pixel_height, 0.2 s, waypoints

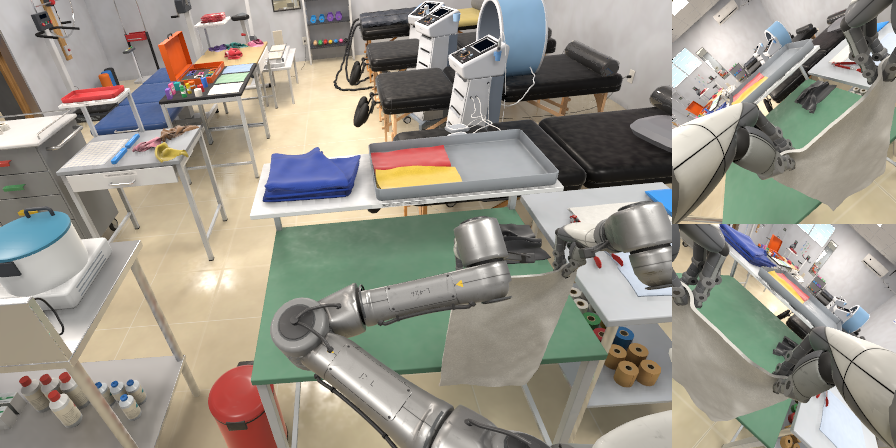R 432 671 720, -2 100 8, -20 -8 98, 0, tips 17 41 135, 27 55 136, 10 56 137, -11 52 132. L 235 671 717, 1 100 8, -15 9 -98, 0, tips 17 -40 135, 26 -55 136, 9 -58 137, -11 -51 132. Base. Camera 1028, -6 57 82, 99 10 0

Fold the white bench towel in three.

R563268357500500500500t505539481i492477489m496487492r500500500 L472276357500500500500t505461480i492523488m496514492r500500499 B500500500
